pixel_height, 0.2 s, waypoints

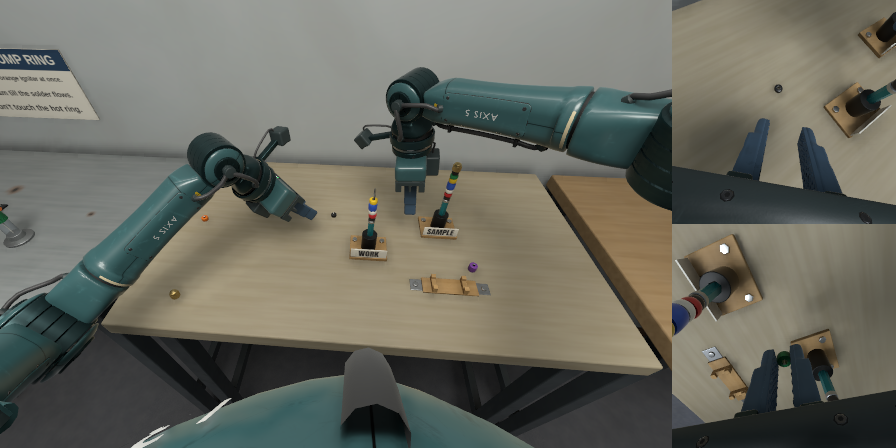R 143 382 430, 15 99 -3, 21 -1 98, 14. L -62 393 432, 49 78 39, 62 0 -78, 30. Base. Head 5 45. Camera 474, 0 71 70, 100 0 0

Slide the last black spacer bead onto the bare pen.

R403188139500518500495 L309207073 B500500500
